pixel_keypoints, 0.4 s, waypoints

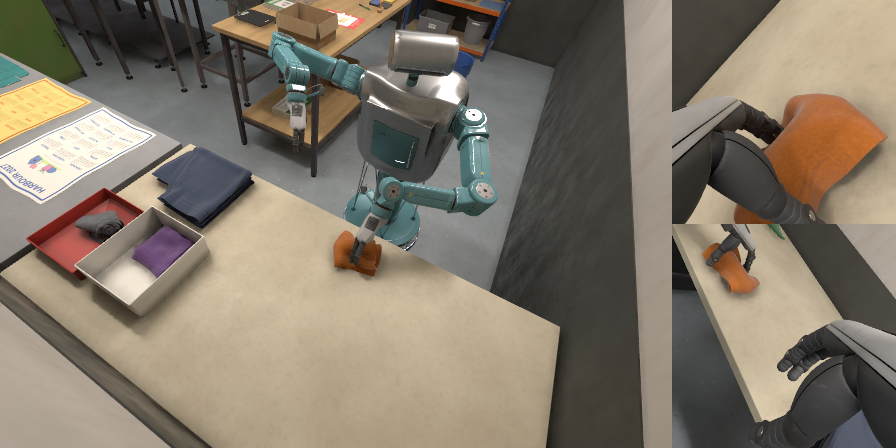R -127 -285 1116, -7 64 77, 0 77 -64, 60, tips 15 9 124, 21 85 125, 4 84 125. L 84 79 1036, -9 63 77, 49 -64 58, 96, tips 15 8 124, 21 -106 124, 4 -106 125. Base. Camera 1684, 7 -61 -79

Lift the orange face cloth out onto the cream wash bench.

R463333500t500500500i500500500m500500500 L532491473534511473518544478t500496501i500504501m500504501 B500500500
